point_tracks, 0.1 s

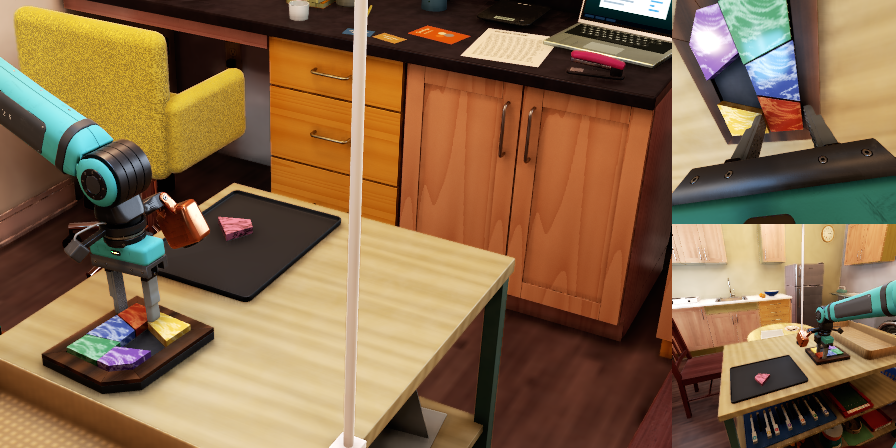R -306 130 1634, 7 91 41, -86 -16 49, 54. Camera 1741, 2 -89 -46
0: (124.3, 237.1, 1.584)
1: (154.4, 312.3, 1.616)
2: (117.6, 302.7, 1.652)

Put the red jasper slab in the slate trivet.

0: (124.4, 236.0, 1.583)
1: (154.3, 311.5, 1.615)
2: (117.4, 301.7, 1.651)
